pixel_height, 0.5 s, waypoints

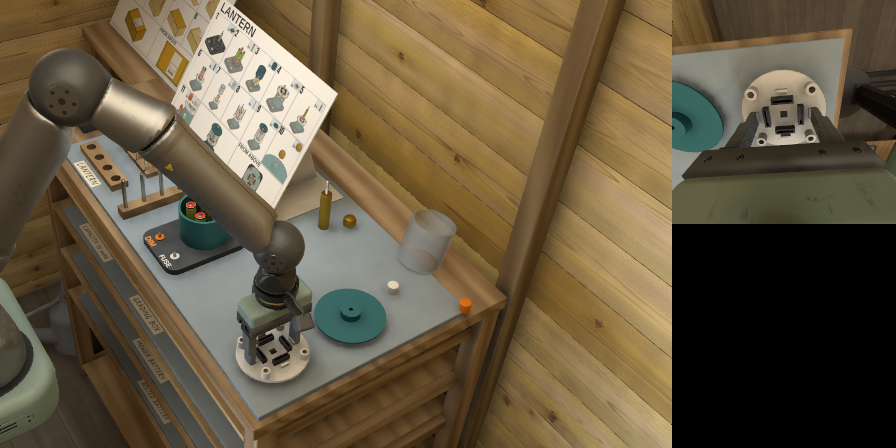R -17 1061 891, -1 100 0, -82 0 -58, 75. Camera 1100, 5 66 75, 100 -8 0

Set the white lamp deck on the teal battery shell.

R272338056500500500495
